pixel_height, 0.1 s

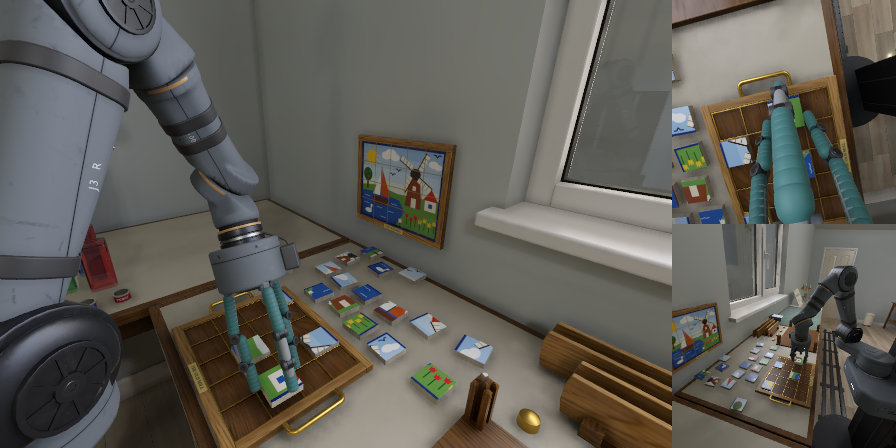R -85 373 349, 25 91 -33, -41 -21 -89, 61. Base. Camera 431, 0 37 93, 100 1 0

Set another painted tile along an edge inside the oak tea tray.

R279375052500500500495 B500500500
